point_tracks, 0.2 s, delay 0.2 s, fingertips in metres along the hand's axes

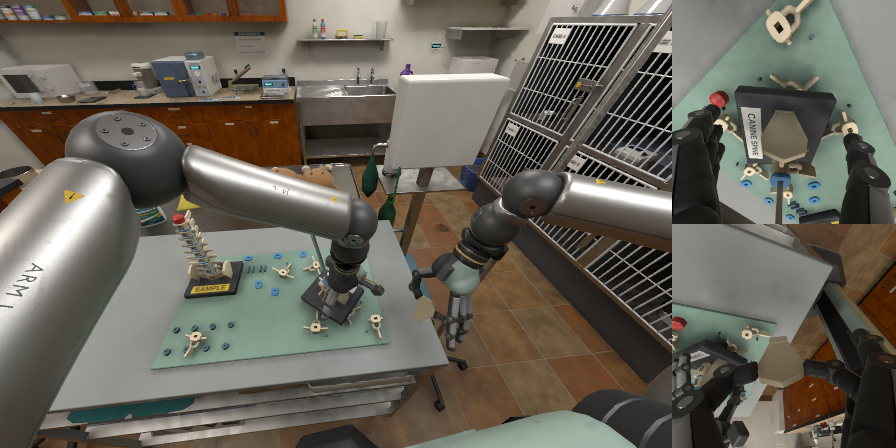R 208 193 512, -36 83 43, 47 56 -68, 40, tips 0 -33 130, 23 78 145, 0 25 131, -23 83 143. L 16 187 611, -5 64 76, -58 60 -55, 126, tips 0 76 145, 23 -74 146, 0 -74 147, -23 -74 146. Base. Camera 636, 0 -74 -67
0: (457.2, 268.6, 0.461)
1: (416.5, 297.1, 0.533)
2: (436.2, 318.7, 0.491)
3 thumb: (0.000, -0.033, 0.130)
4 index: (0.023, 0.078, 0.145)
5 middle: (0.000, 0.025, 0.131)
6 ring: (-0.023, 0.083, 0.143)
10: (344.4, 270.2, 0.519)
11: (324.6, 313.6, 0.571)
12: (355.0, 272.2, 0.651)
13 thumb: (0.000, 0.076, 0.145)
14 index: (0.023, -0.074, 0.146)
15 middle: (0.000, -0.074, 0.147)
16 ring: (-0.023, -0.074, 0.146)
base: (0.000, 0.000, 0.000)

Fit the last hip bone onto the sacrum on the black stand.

0: (456.8, 268.5, 0.461)
1: (418.3, 299.5, 0.527)
2: (433.3, 315.8, 0.496)
3 thumb: (0.000, -0.028, 0.128)
5 middle: (0.000, 0.015, 0.127)
6 ring: (-0.023, 0.088, 0.139)
10: (343.2, 270.7, 0.522)
11: (323.7, 313.7, 0.574)
12: (354.1, 272.4, 0.654)
13 thumb: (0.000, 0.077, 0.144)
